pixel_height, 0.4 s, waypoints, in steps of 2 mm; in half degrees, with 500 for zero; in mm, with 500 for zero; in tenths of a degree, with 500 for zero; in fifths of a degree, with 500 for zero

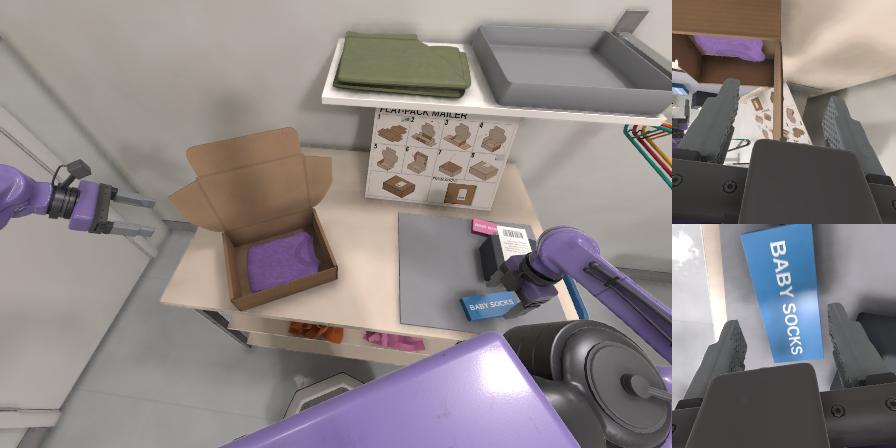R 399 614 226, -6 100 -7, -15 6 99, 69. L -434 479 370, 65 70 28, -30 -10 95, 70. Base. Head -20 54. Camera 1470, 0 81 59, 100 0 0

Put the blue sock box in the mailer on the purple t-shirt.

R492304403507499493500 L147216495 B500500500 E499500
